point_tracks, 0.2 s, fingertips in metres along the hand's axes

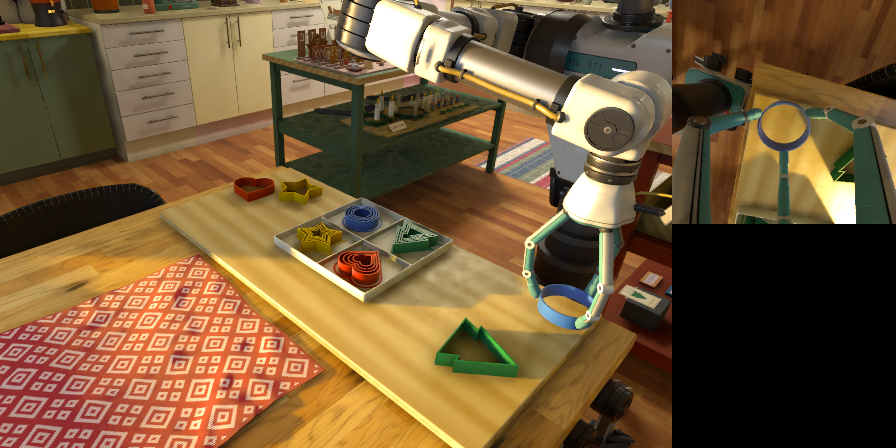R 346 115 712, 0 87 50, -88 23 -41, 75, tips 0 -44 199, 38 22 199, -38 22 199. Base. Camera 503, 1 -87 -50
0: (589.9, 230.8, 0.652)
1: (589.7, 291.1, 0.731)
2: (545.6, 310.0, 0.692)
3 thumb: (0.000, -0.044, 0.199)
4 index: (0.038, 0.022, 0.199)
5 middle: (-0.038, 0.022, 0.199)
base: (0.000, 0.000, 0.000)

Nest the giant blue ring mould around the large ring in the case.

0: (574.9, 208.3, 0.656)
1: (572.6, 272.2, 0.732)
2: (534.5, 286.3, 0.701)
3 thumb: (0.000, -0.037, 0.199)
4 index: (0.030, 0.017, 0.198)
5 middle: (-0.030, 0.017, 0.198)
